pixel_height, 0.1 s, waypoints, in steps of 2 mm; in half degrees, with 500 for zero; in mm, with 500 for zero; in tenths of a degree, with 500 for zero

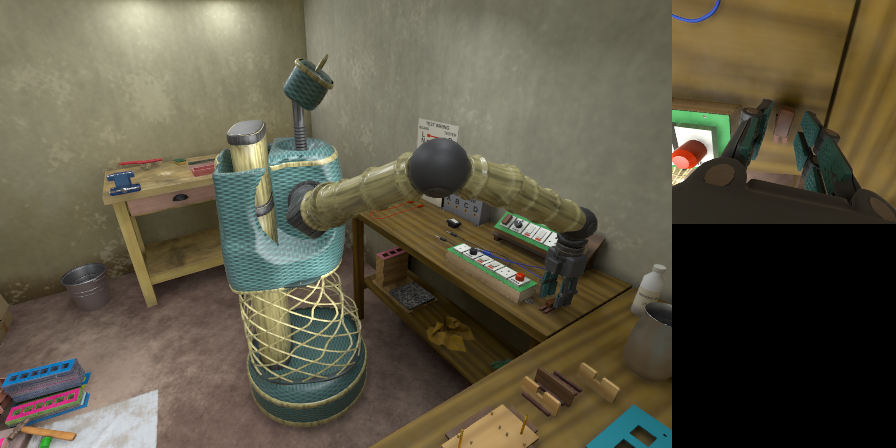R 603 661 827, 0 100 0, 32 0 -95, 40. Base. Camera 1444, -2 44 90, 100 4 0

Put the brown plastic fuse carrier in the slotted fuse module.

R553297386500500499500 B500500500
